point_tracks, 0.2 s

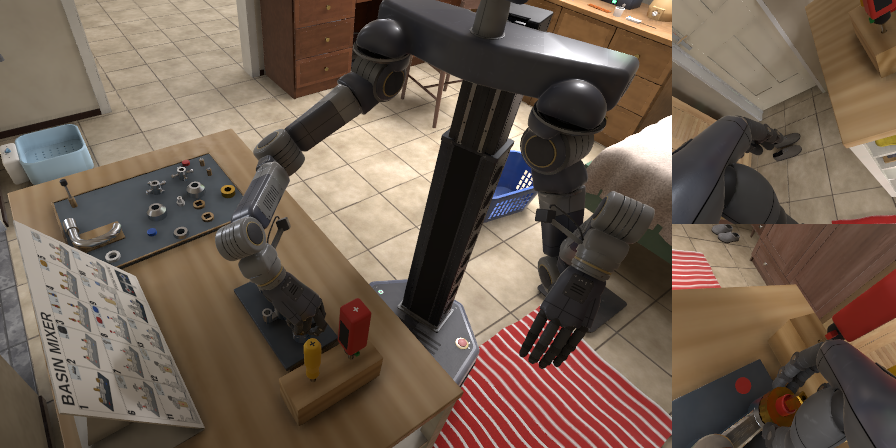R -69 201 917, -5 71 70, 91 32 -27, 33, tips 15 22 124, 24 68 125, 7 70 125, -10 40 63, -21 39 57. L 365 191 799, -5 72 69, 62 -52 58, 96, tips 15 12 123, 21 -106 124, 4 -106 125, -13 -107 122, -28 -104 102. Base. Camera 1693, 4 -72 -70
0: (301.0, 285.3, 0.833)
1: (290.1, 316.4, 0.924)
2: (312.9, 326.2, 0.910)
3: (0.015, 0.022, 0.124)
4: (0.024, 0.068, 0.125)
5: (0.007, 0.070, 0.125)
6: (-0.010, 0.040, 0.063)
7: (-0.021, 0.039, 0.057)
10: (566.4, 288.2, 0.716)
11: (550.4, 309.1, 0.833)
12: (527.1, 352.1, 0.765)
13: (0.015, 0.012, 0.123)
14: (0.021, -0.106, 0.124)
15: (0.004, -0.106, 0.125)
16: (-0.013, -0.107, 0.122)
17: (-0.028, -0.104, 0.102)
base: (0.000, 0.000, 0.000)

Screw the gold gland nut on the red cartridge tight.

0: (300.5, 285.1, 0.834)
1: (295.6, 315.0, 0.928)
2: (306.9, 327.0, 0.909)
3: (0.016, 0.039, 0.120)
4: (0.023, 0.060, 0.123)
5: (0.006, 0.060, 0.122)
6: (-0.010, 0.040, 0.060)
7: (-0.020, 0.040, 0.055)
10: (566.2, 288.1, 0.716)
11: (550.4, 309.1, 0.833)
12: (527.1, 352.1, 0.765)
